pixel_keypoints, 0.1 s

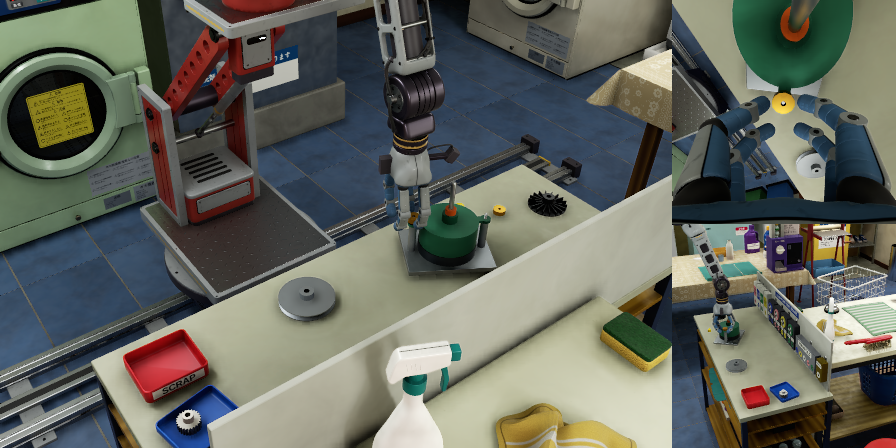R 126 -15 1349, 0 79 61, 24 60 -77, 30, tips 18 -23 146, 18 23 147, -18 19 146, -18 -19 146. Base. Camera 911, 0 -79 -61

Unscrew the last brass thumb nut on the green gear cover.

R571399506570472504564491508t500500501i500500500m500503501r500498501
